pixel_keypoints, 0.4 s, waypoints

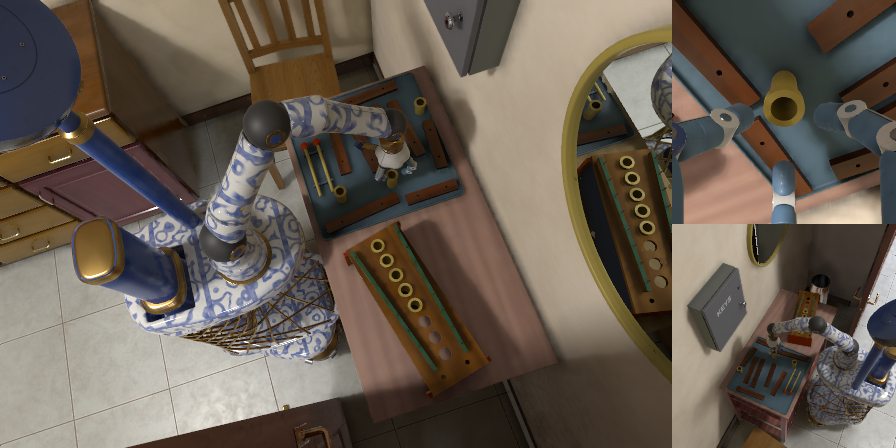R 162 -157 1390, 12 31 94, 68 -72 15, 49, tips 0 -32 146, 28 16 146, -28 16 146. Base. Camera 1400, -11 -31 -94

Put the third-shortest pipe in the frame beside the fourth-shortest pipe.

R555396522546437520564409521t500500500i501500500m500500500 B500500500
